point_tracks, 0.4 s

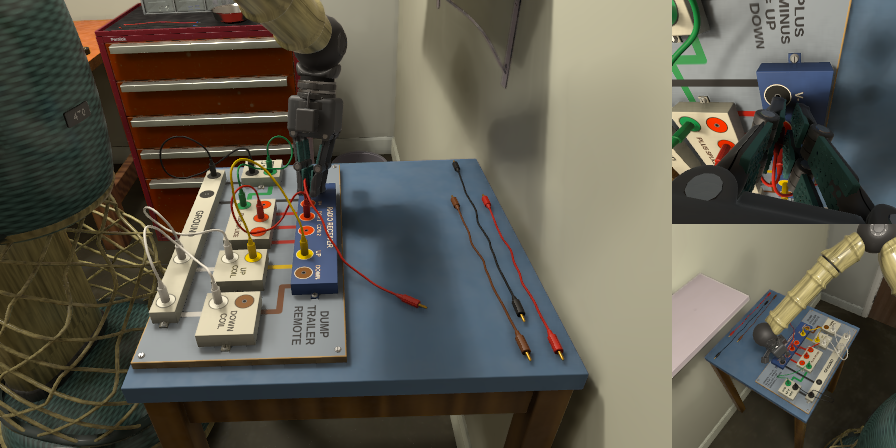R -42 -70 852, -7 95 30, 95 15 -27, 10. Camera 493, -3 -82 -58
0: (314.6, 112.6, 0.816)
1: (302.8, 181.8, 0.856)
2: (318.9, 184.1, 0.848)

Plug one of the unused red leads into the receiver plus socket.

0: (314.6, 112.7, 0.816)
1: (300.1, 181.6, 0.857)
2: (321.7, 184.6, 0.846)
